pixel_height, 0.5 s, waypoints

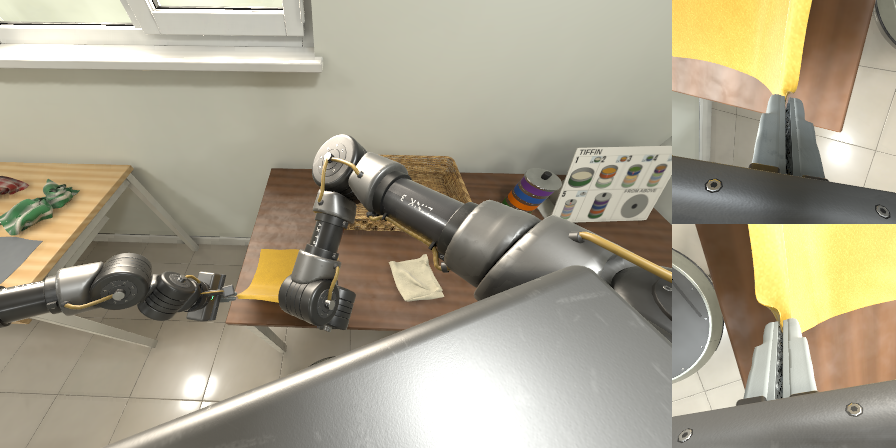R -36 657 210, -16 93 33, -1 -34 94, 2. L -300 658 227, 20 93 31, -11 34 -93, 2. Base. Camera 786, 0 81 59, 100 0 0

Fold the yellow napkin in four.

R323292130498514508502 L233286130497487493502 B500500500
